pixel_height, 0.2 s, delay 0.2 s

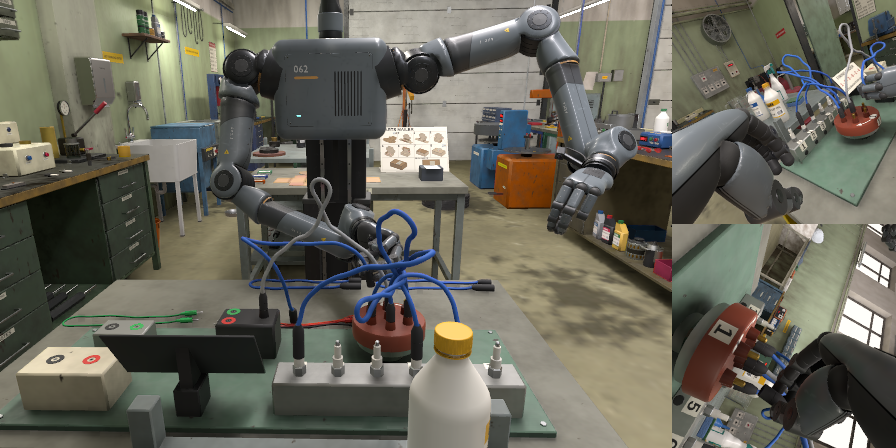R 59 318 774, -41 16 -90, 90 -10 -43, 6, tips 16 36 123, 25 60 125, 6 56 125, -14 43 56. L 428 250 833, -40 91 -14, 50 34 79, 24, tips 17 -26 123, 25 -67 125, 6 -67 125, -13 -40 67. Base. Camera 473, 0 28 96, 100 1 0

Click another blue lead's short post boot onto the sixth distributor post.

R371277149499495505494t505532485i498481493m500483491r500500500 L557224223500500500501t500500500i500501500m500500500r500500500 B500500500
